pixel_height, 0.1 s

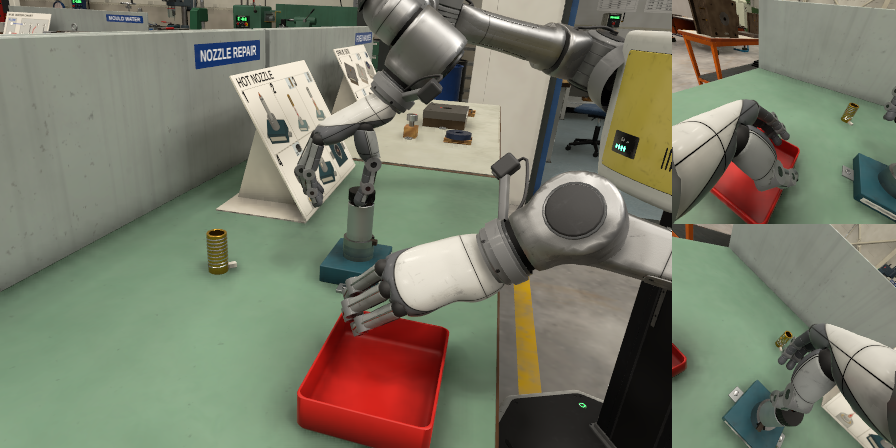R 16 239 680, 1 100 0, -100 1 5, 44, tips 14 22 134, 25 82 136, 6 83 136, -11 83 131. L 65 303 507, -30 75 60, 89 0 45, 48, tips 13 -19 134, 25 -83 135, 6 -83 135, -11 -83 131. Camera 374, 2 38 92, 100 -4 0

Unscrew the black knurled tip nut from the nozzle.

R350190136500505501507t499493500i500501500r500500500 L379296072500500500499t500500500i500500500m500501500r500500500
